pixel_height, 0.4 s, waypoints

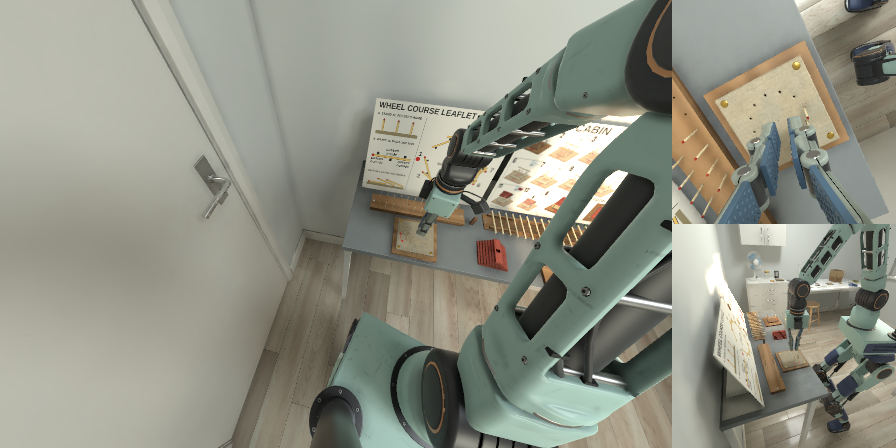R 257 559 350, 1 100 0, -43 0 -90, 12. Camera 648, 0 84 54, 100 0 0

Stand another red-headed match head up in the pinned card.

R428212091501578499500
